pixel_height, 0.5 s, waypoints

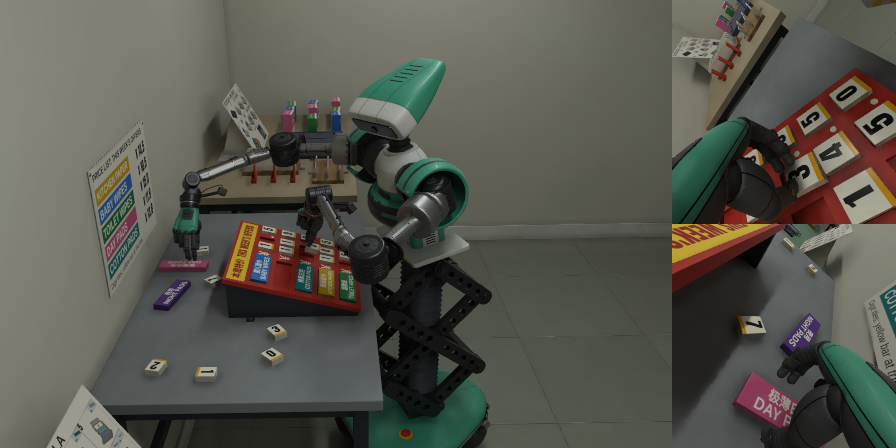R -462 909 1853, 0 100 -1, -3 -1 -100, 57, tips 15 11 124, 24 82 126, 7 83 125, -10 40 66, -21 39 59. L -95 868 1830, -25 97 0, 0 0 -100, 15, tips 16 -34 122, 23 -64 124, 6 -64 124, -10 -42 60, -21 -41 54. Base. Camera 967, -1 41 91, 100 2 0

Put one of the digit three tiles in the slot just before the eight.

R193250057500500500501t500500500i500500500m500500500r500500500l500500500 L317236117498504502532t499519502i500487501m500486501r500502506l500502506 B500500500
